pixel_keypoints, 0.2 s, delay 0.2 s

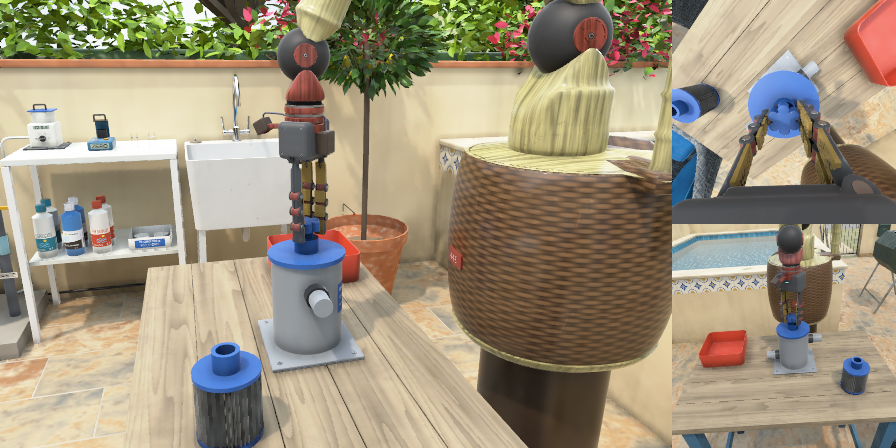R -51 3 897, 0 95 30, 40 -28 88, 44. Camera 1291, 0 -95 -30

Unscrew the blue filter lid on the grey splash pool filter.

R470397501466511489475491509
